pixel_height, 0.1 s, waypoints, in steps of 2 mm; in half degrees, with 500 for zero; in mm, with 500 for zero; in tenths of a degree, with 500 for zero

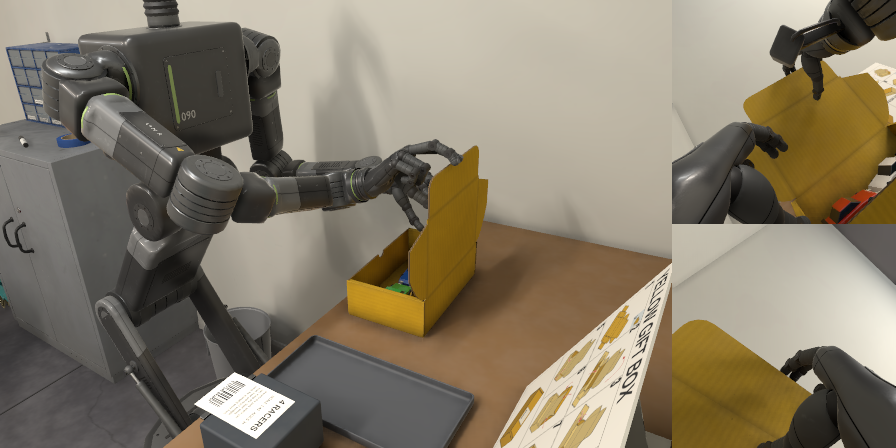R 170 333 878, 80 28 -53, 24 -96 -15, 80, tips 15 -1 124, 24 94 125, 6 95 126, -10 40 66, -22 39 59. L 168 465 1052, 44 57 -70, -30 82 48, 77, tips 15 -2 125, 24 -94 125, 6 -94 125, -10 -40 67, -21 -39 60. Base. Camera 1390, -2 41 91, 100 5 0

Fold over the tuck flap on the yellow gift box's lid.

R444182529500500500499t500500500i500500500r500500500l500500499 L426214460501500500515t501514496i500500500m500500500r500500500l500501500 B500500500
